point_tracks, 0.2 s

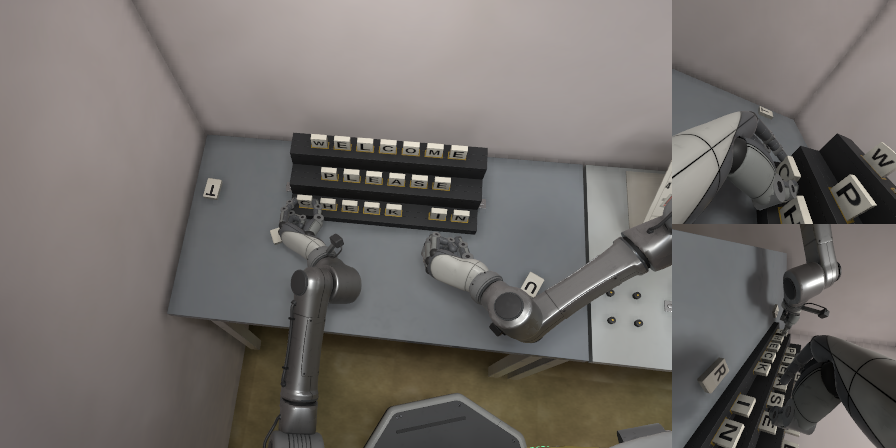R 224 36 1157, 11 -58 81, -99 -11 6, 20, tips 14 25 134, 17 76 136, 7 47 80, -11 43 71. L -71 -47 1282, 16 -74 66, 99 8 -14, 17, tips 15 -28 134, 16 -74 135, 7 -48 67, -12 -47 60. Base. Camera 2088, -6 -35 -94
0: (447.1, 279.3, 1.060)
1: (454.1, 241.5, 1.155)
2: (434.5, 239.3, 1.158)
3: (0.014, 0.025, 0.134)
4: (0.017, 0.076, 0.136)
5: (0.007, 0.047, 0.080)
6: (-0.011, 0.043, 0.071)
10: (292.8, 242.2, 1.203)
11: (311.6, 202.7, 1.279)
12: (295.8, 201.5, 1.284)
13: (0.015, -0.028, 0.134)
14: (0.016, -0.074, 0.135)
15: (0.007, -0.048, 0.067)
16: (-0.012, -0.047, 0.060)
base: (0.000, 0.000, 0.000)

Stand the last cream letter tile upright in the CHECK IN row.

0: (447.2, 279.4, 1.060)
1: (454.1, 241.6, 1.155)
2: (434.7, 239.4, 1.158)
3: (0.015, 0.025, 0.134)
10: (292.8, 242.3, 1.203)
11: (308.4, 202.5, 1.280)
12: (299.0, 201.8, 1.283)
13: (0.015, -0.036, 0.132)
14: (0.017, -0.066, 0.133)
15: (0.007, -0.048, 0.068)
